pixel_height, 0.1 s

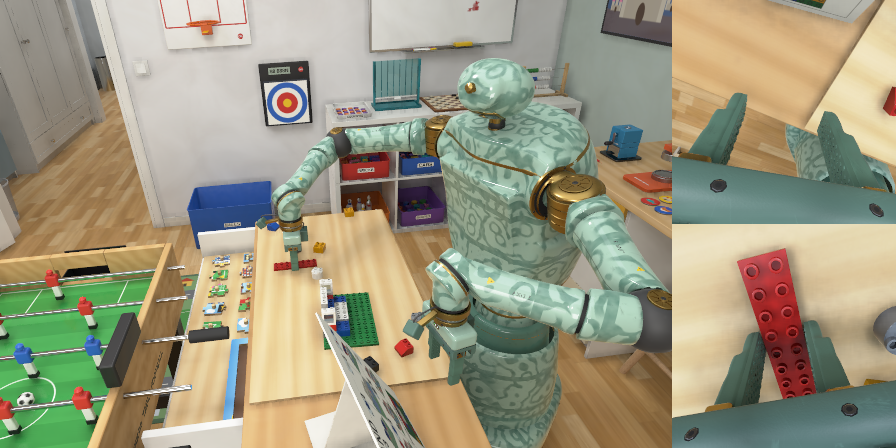R -156 759 1123, 0 100 0, -11 0 99, 33. L 175 669 625, 0 100 0, -33 0 94, 60. Base. Camera 780, -2 49 87, 100 4 0

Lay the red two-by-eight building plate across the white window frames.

R294262020500500500467 L443364111 B500500500
